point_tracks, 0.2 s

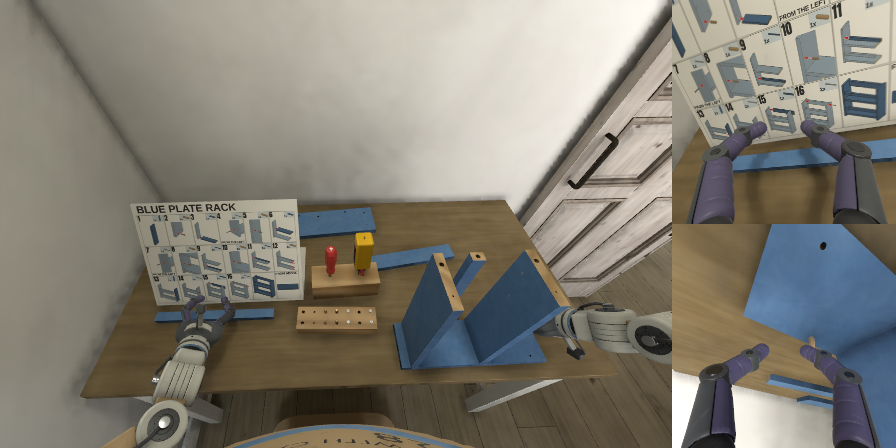R 458 239 713, -17 21 96, -87 42 -25, 36, tips 0 -26 146, 0 27 148. L -317 197 700, -17 -37 91, 97 12 23, 39, tips 0 28 146, 0 -28 146. Base. Camera 745, 0 -66 -75
0: (553.3, 320.1, 0.598)
1: (517.6, 308.9, 0.720)
2: (502.5, 319.6, 0.706)
3: (0.000, -0.026, 0.146)
4: (0.000, 0.027, 0.148)
10: (197.9, 334.4, 0.591)
11: (223.6, 300.3, 0.707)
12: (199.3, 299.0, 0.694)
13: (0.000, 0.028, 0.146)
14: (0.000, -0.028, 0.146)
base: (0.000, 0.000, 0.000)

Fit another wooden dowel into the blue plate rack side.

0: (557.3, 317.1, 0.584)
1: (521.9, 305.0, 0.708)
2: (503.2, 318.1, 0.691)
4: (0.000, 0.038, 0.149)
10: (197.5, 334.7, 0.590)
11: (223.4, 300.4, 0.707)
12: (198.9, 299.1, 0.693)
13: (0.000, 0.027, 0.146)
